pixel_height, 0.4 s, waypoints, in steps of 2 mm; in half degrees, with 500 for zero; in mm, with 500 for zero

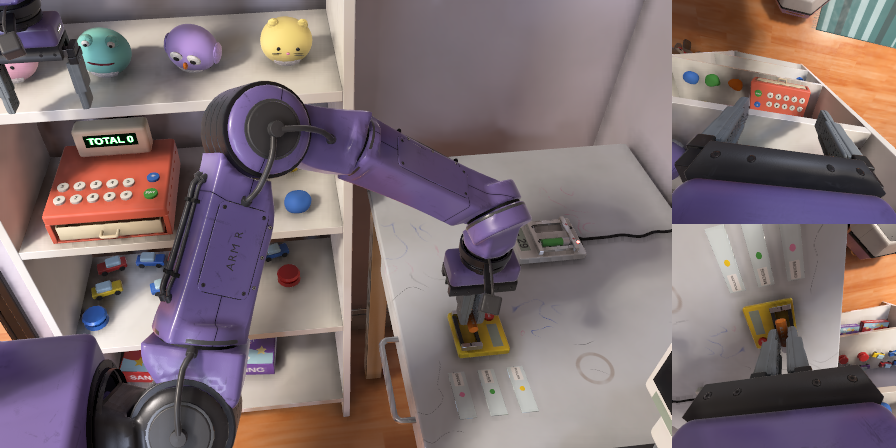R 196 763 574, 0 100 0, -99 0 -11, 13. L -418 508 766, 0 100 0, -99 0 -11, 94. Camera 1586, -1 71 71, 100 1 0

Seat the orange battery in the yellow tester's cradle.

R469314408500500500487 L048098539
